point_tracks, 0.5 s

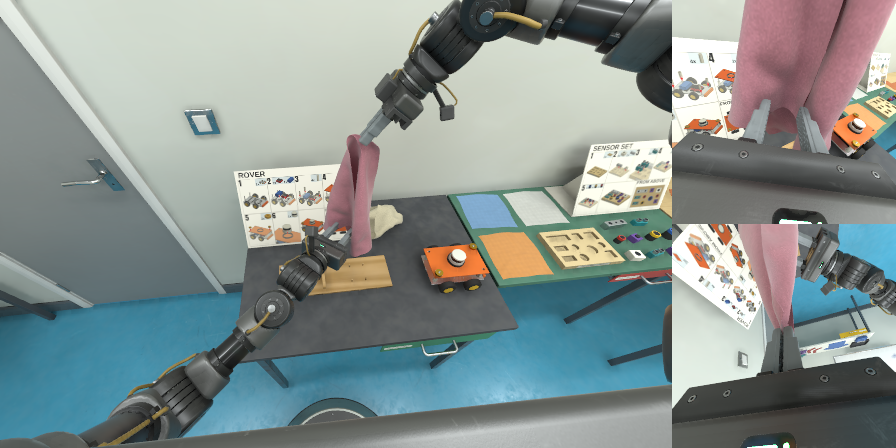R 62 -179 535, -57 53 63, 0 77 -64, 2. L 17 18 727, 49 -52 70, 87 38 -32, 36. Base. Head -5 50. Camera 1629, 0 -64 -77
0: (408.7, 86.5, 0.459)
1: (364.6, 133.4, 0.542)
2: (365.4, 139.3, 0.527)
10: (318.2, 255.2, 0.643)
11: (349.9, 233.2, 0.718)
12: (332.6, 225.4, 0.736)
base: (0.000, 0.000, 0.000)
head: (-0.087, 0.872)

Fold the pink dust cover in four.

0: (408.6, 86.5, 0.459)
1: (364.5, 133.7, 0.541)
2: (365.2, 139.0, 0.528)
10: (317.4, 256.3, 0.640)
11: (350.3, 234.5, 0.714)
12: (331.0, 225.9, 0.734)
